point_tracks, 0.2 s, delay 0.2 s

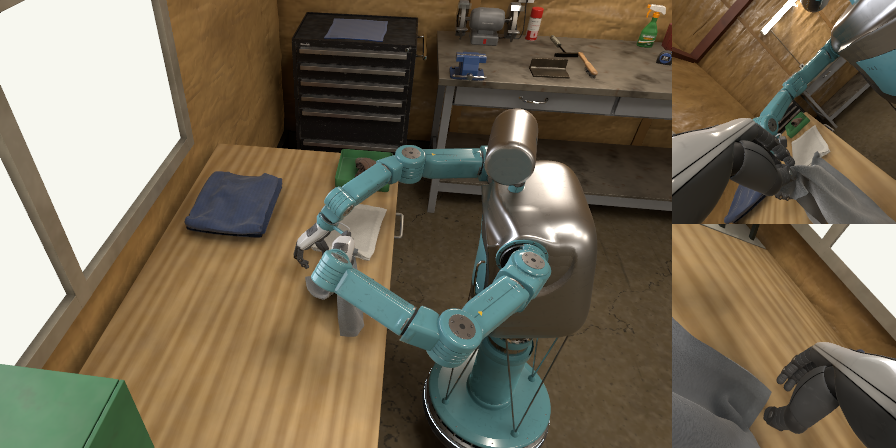R -65 115 1539, 13 76 64, -99 17 0, 35, tips 15 22 124, 21 72 125, 4 72 125. L 25 101 1287, 3 48 88, -11 88 -47, 0, tips 16 -42 123, 21 -59 126, 3 -53 124. Base. Camera 1979, 1 -77 -64
0: (306.9, 231.5, 1.462)
1: (322.4, 259.7, 1.539)
2: (304.4, 262.8, 1.539)
3: (0.015, 0.022, 0.124)
4: (0.021, 0.072, 0.125)
5: (0.004, 0.072, 0.125)
10: (343.9, 242.2, 1.182)
11: (344.4, 267.0, 1.282)
12: (345.2, 259.7, 1.292)
13: (0.016, -0.042, 0.123)
14: (0.021, -0.059, 0.126)
15: (0.003, -0.053, 0.124)
base: (0.000, 0.000, 0.000)

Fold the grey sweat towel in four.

0: (305.4, 234.8, 1.462)
1: (321.0, 262.8, 1.539)
2: (303.1, 266.0, 1.539)
3: (0.015, 0.021, 0.124)
4: (0.021, 0.071, 0.125)
10: (344.0, 242.1, 1.182)
11: (344.5, 266.9, 1.282)
12: (345.3, 259.6, 1.292)
13: (0.020, -0.075, 0.104)
14: (0.019, -0.031, 0.112)
15: (0.005, -0.043, 0.118)
